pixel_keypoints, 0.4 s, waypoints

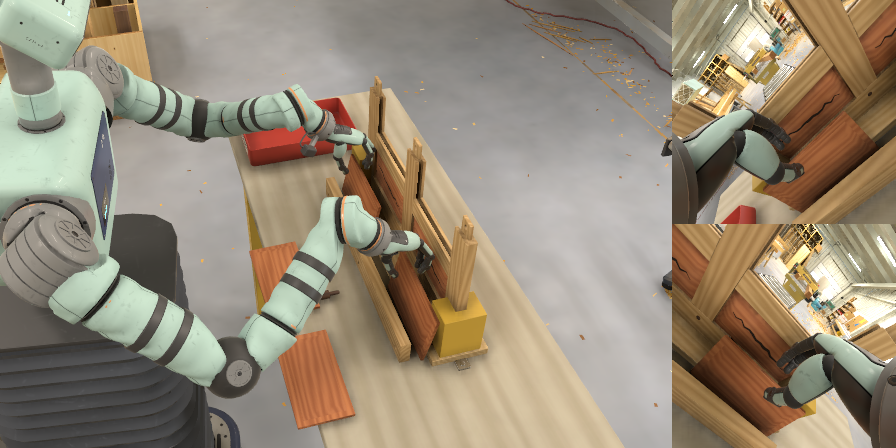R 127 80 1313, 15 70 69, 95 -30 9, 32, tips 12 17 104, 18 61 105, 3 62 105. L 42 -120 1536, 16 71 69, -95 30 -9, 32, tips 13 -17 104, 17 -62 105, 3 -62 105. Base. Camera 1075, 0 -75 -67

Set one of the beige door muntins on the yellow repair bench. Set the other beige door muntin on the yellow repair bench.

R574428478559513476590501479t500500500i500500500m500500500 L525303457515384457542374460t500501500i500500500m500500500 B500500500
